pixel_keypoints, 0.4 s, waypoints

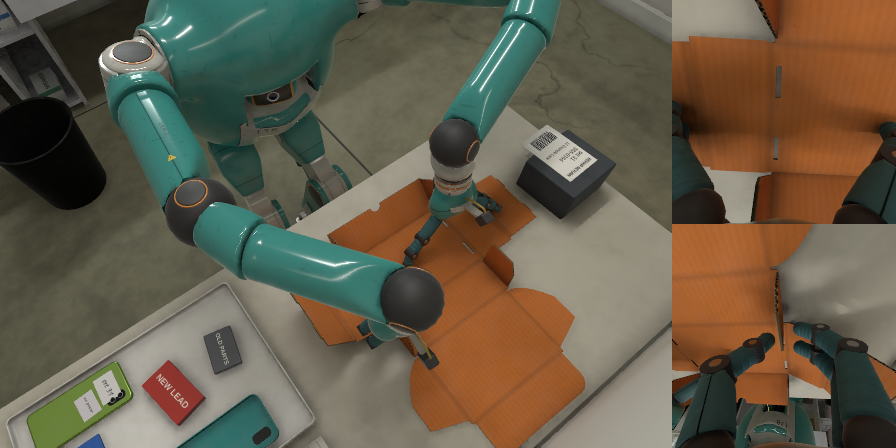R 87 154 764, 1 29 96, -83 53 -16, 19, tips 0 -19 145, 12 18 147, -12 18 146. L 217 24 899, 17 62 77, -82 52 -24, 126, tips 0 102 125, 12 -103 128, -12 -102 128. Base. Camera 794, -5 -51 -86

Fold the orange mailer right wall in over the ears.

R570644489573650488551674486t500500500i500500500m500500500 L614459513583550514642490512t500493505i500501500m500511508
